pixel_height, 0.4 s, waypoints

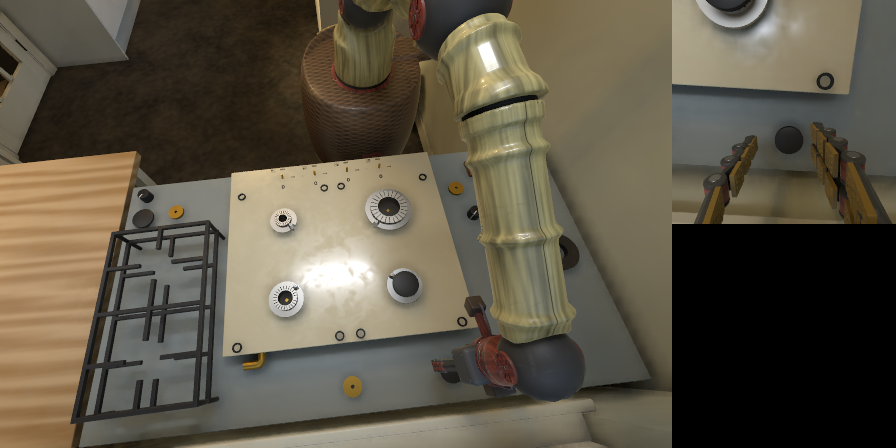R 213 659 9, -1 100 1, 98 1 21, 63. Base. Camera 747, -3 91 42, 100 4 0

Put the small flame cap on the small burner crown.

R459371065499499499500 B500500500
